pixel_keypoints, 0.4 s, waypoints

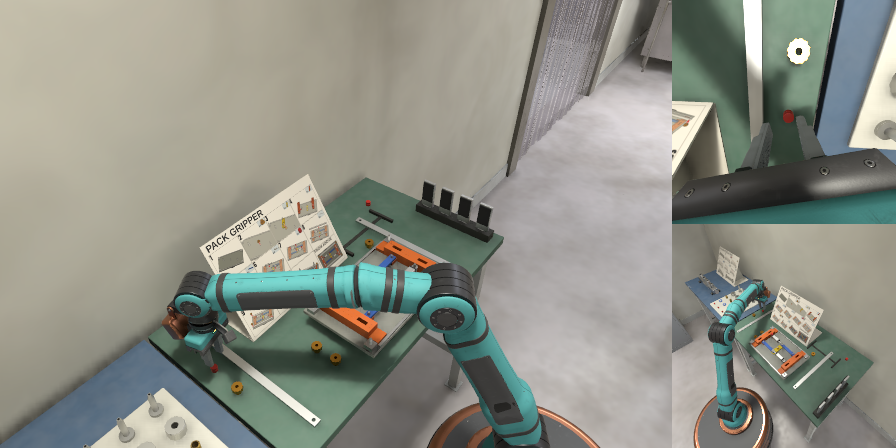R -308 331 1299, 3 77 63, -39 59 -71, 34. Base. Camera 1130, -2 -77 -63

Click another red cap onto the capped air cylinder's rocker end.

R369665519384698517372722518 B500500500
